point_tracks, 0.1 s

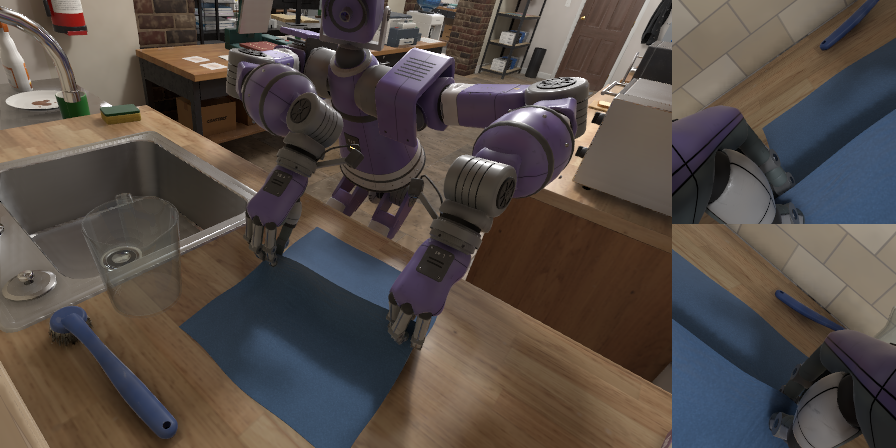R -98 48 645, -12 82 56, -53 43 -74, 0, tips 19 48 120, 21 62 127, 4 55 125, -12 50 122. L 89 147 541, -11 82 56, 58 -40 71, 1, tips 15 -33 124, 21 -48 125, 8 -49 124, -13 -49 123. Camera 472, 11 -82 -56
0: (278.0, 188.6, 0.578)
1: (279.3, 249.0, 0.652)
2: (271.6, 254.8, 0.638)
3: (0.019, 0.048, 0.120)
4: (0.021, 0.062, 0.127)
5: (0.004, 0.055, 0.125)
6: (-0.012, 0.050, 0.122)
10: (419.9, 262.6, 0.475)
11: (402.9, 324.7, 0.549)
12: (396.1, 333.5, 0.534)
13: (0.015, -0.033, 0.124)
14: (0.021, -0.048, 0.125)
15: (0.008, -0.049, 0.124)
16: (-0.013, -0.049, 0.123)

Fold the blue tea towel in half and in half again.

0: (277.9, 188.7, 0.578)
1: (279.3, 249.1, 0.653)
2: (271.5, 254.9, 0.638)
3: (0.019, 0.071, 0.107)
4: (0.020, 0.035, 0.115)
5: (0.005, 0.045, 0.119)
6: (-0.012, 0.051, 0.122)
10: (419.9, 262.8, 0.475)
11: (402.8, 324.9, 0.549)
12: (396.2, 333.5, 0.535)
13: (0.020, -0.072, 0.105)
14: (0.018, -0.028, 0.114)
15: (0.005, -0.039, 0.119)
16: (-0.012, -0.047, 0.122)
